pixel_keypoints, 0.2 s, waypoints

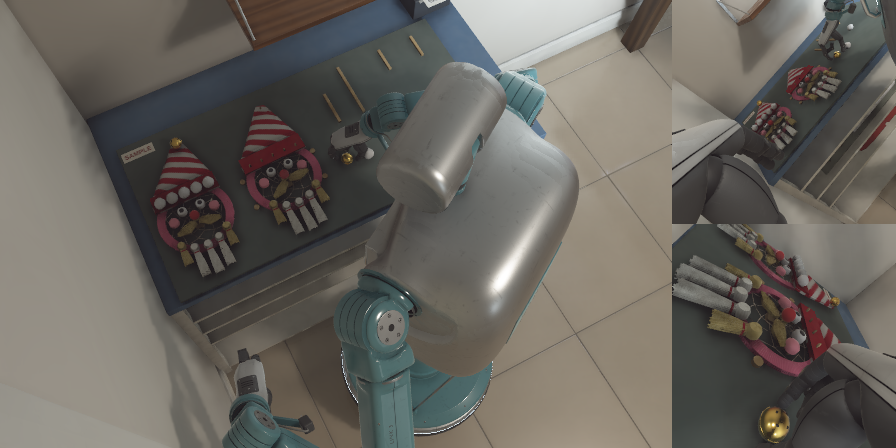R 28 -169 1731, 2 39 92, -100 -4 4, 25, tips 15 19 124, 15 75 126, 7 43 74. L -140 303 1257, 2 39 92, 29 88 -38, 96, tips 15 12 123, 21 -106 124, 4 -106 125. Base. Camera 1553, -2 -39 -92

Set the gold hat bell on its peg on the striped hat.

R510363500518399500502398500t500505500i500494500m500501500
